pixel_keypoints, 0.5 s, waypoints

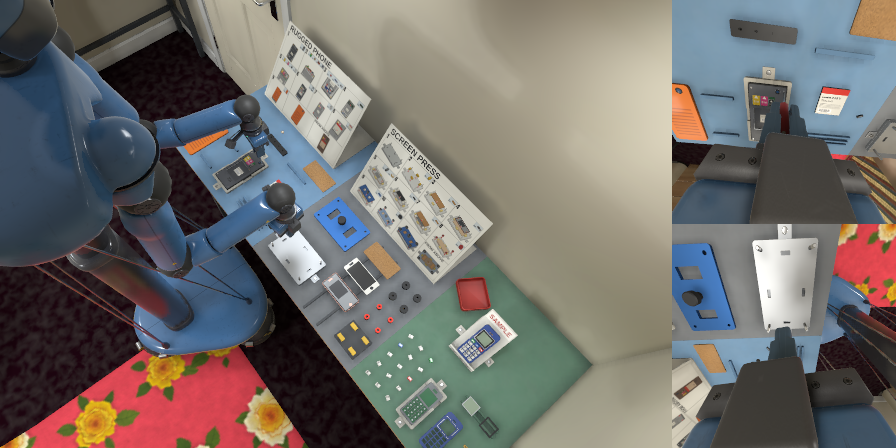R -141 23 1377, 0 41 91, -68 67 -30, 0. L -257 -244 1530, 0 40 91, 56 76 -33, 14. Base. Camera 1407, 0 -40 -92

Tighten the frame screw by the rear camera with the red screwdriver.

R448485500456505501449514499 L416358500425389504419389496 B500500500
